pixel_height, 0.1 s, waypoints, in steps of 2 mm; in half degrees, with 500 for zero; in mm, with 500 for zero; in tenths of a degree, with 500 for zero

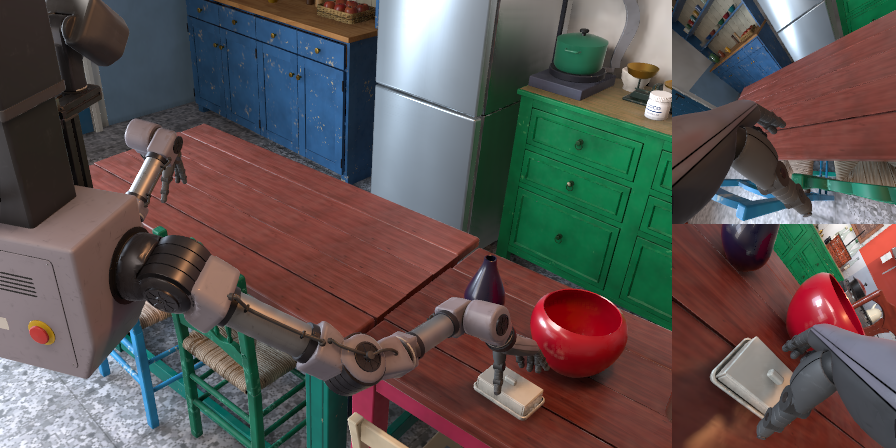R 401 1056 1088, 13 97 -18, 71 4 71, 96, tips 15 -11 123, 26 106 124, 5 104 126, -16 104 122, -39 100 104. L -435 877 1609, -3 100 -2, -19 -3 -98, 96, tips 15 12 123, 26 -105 124, 5 -106 125, -16 -106 122, -40 -102 103. Base. Camera 1898, 1 52 85, 100 -1 0

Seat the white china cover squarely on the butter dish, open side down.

R512370431500501500500t500500501i500500500m500500500r500499500l500501500 L172188511 B500500500
